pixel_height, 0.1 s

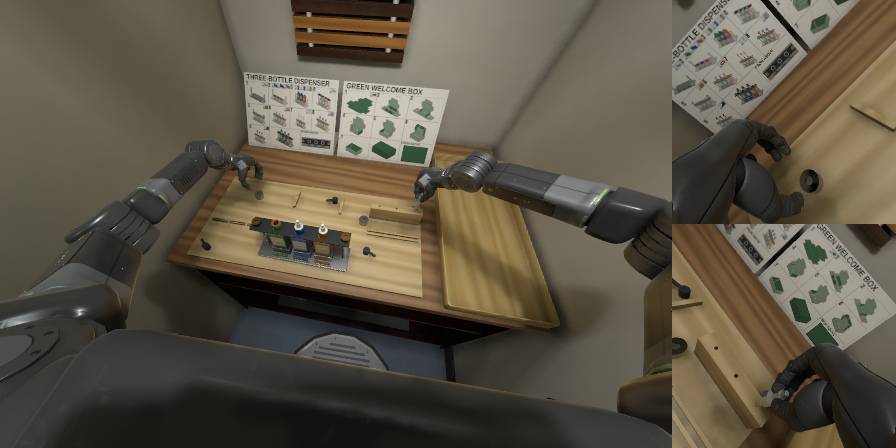R 274 542 481, 0 100 0, -19 0 98, 2, tips 15 37 124, 24 56 125, 6 54 125, -10 40 62, -21 40 56. L -307 592 601, 0 100 0, -38 0 -92, 48, tips 15 -16 124, 24 -78 125, 6 -78 125, -10 -40 66, -21 -39 59. Base. Camera 689, 0 82 57, 100 0 0

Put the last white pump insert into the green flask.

R423189179500500500498t501513495i498492497m500494497r500500497l501501499 L252180097500500500501t499500500i500499500m500500500r500500500l500500500 B500500500
